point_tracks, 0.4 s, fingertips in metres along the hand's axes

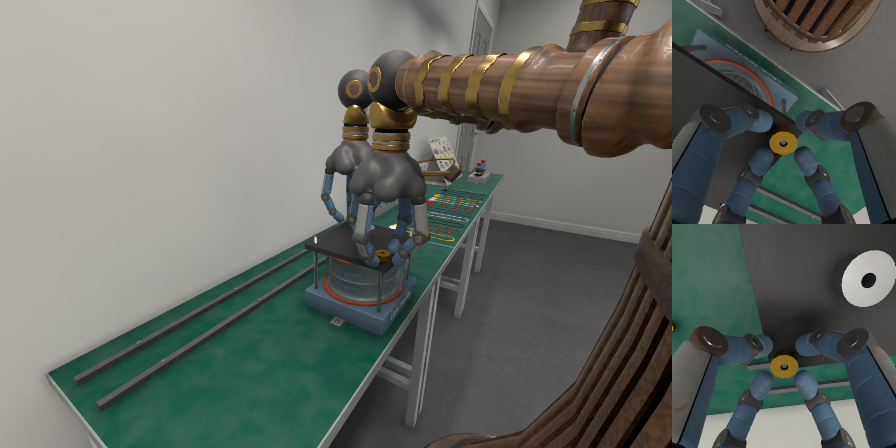R 41 -22 748, -1 94 34, -100 1 -6, 40, tips 0 -30 179, 30 0 179, 0 30 179, -30 0 179. L 86 51 551, -1 94 34, 74 24 -63, 41, tips 0 30 178, 30 0 179, 0 -30 179, -30 0 179. Camera 1205, 1 -94 -34
0: (353.3, 165.3, 0.708)
1: (363.7, 214.1, 0.750)
2: (339.5, 214.2, 0.747)
3 thumb: (0.000, -0.030, 0.179)
4 index: (0.030, 0.000, 0.179)
5 middle: (0.000, 0.030, 0.179)
6 ring: (-0.030, 0.000, 0.179)
10: (386.8, 186.1, 0.510)
11: (396.9, 256.0, 0.532)
12: (368.9, 246.1, 0.570)
13 thumb: (0.000, 0.030, 0.178)
14 index: (0.030, 0.000, 0.179)
15 middle: (0.000, -0.030, 0.179)
16 ring: (-0.030, 0.000, 0.179)

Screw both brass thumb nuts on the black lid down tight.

0: (353.0, 164.9, 0.708)
1: (359.5, 211.2, 0.769)
2: (343.4, 216.6, 0.727)
5 middle: (0.000, 0.030, 0.178)
6 ring: (-0.030, 0.000, 0.178)
10: (386.5, 186.2, 0.509)
11: (398.9, 251.2, 0.550)
12: (365.5, 250.9, 0.551)
